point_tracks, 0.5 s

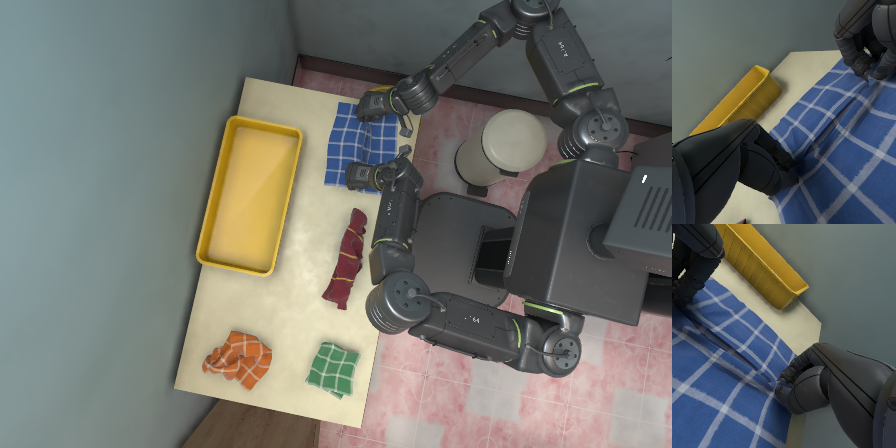R 87 -283 1008, -1 7 100, -98 -17 1, 0, tips 13 40 101, 16 49 105, 3 47 104, -11 44 102, -24 45 92. L 58 -128 995, 0 7 100, 96 28 -2, 0, tips 12 -27 105, 18 -40 105, 3 -40 105, -11 -38 103, -23 -40 92. Base. Camera 995, 0 -8 -100
0: (371.6, 101.1, 0.889)
1: (370.6, 119.4, 1.008)
2: (363.3, 118.2, 1.008)
3: (0.013, 0.040, 0.101)
4: (0.016, 0.049, 0.105)
5: (0.003, 0.047, 0.104)
6: (-0.011, 0.044, 0.102)
7: (-0.024, 0.045, 0.092)
10: (359.8, 165.0, 0.876)
11: (360.4, 176.4, 0.995)
12: (353.0, 174.3, 0.995)
13: (0.012, -0.027, 0.105)
14: (0.018, -0.040, 0.105)
15: (0.003, -0.040, 0.105)
16: (-0.011, -0.038, 0.103)
17: (-0.023, -0.040, 0.092)
base: (0.000, 0.000, 0.000)

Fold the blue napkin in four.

0: (370.9, 101.2, 0.893)
1: (370.3, 119.4, 1.013)
2: (363.1, 118.1, 1.013)
3: (0.016, 0.058, 0.091)
4: (0.016, 0.034, 0.098)
5: (0.004, 0.041, 0.102)
6: (-0.011, 0.043, 0.102)
7: (-0.024, 0.044, 0.092)
10: (359.2, 165.4, 0.881)
11: (359.6, 176.7, 1.000)
12: (352.5, 174.7, 1.000)
13: (0.016, -0.059, 0.090)
14: (0.016, -0.024, 0.096)
15: (0.004, -0.033, 0.101)
16: (-0.010, -0.039, 0.102)
17: (-0.023, -0.041, 0.092)
